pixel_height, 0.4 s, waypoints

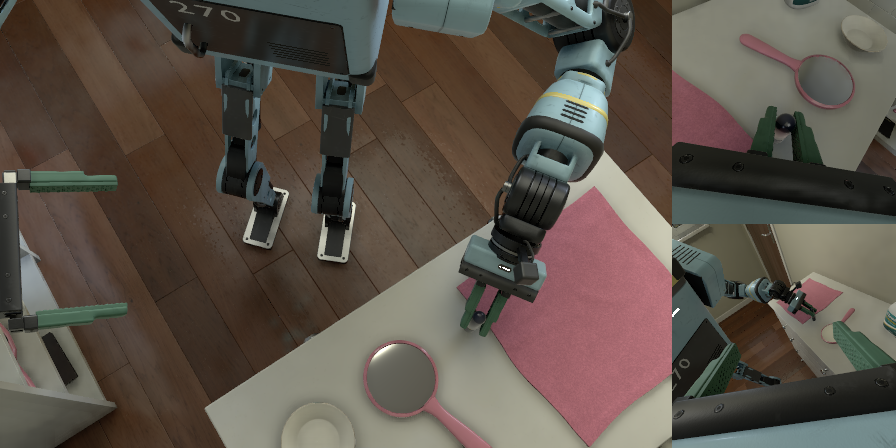R -209 550 173, 90 40 19, 15 13 -98, 110. L 213 914 169, -30 65 -70, -91 1 40, 19. Camera 976, 1 94 33, 100 -1 0

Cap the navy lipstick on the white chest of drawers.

R107245426500500500500 L475322064502500500481
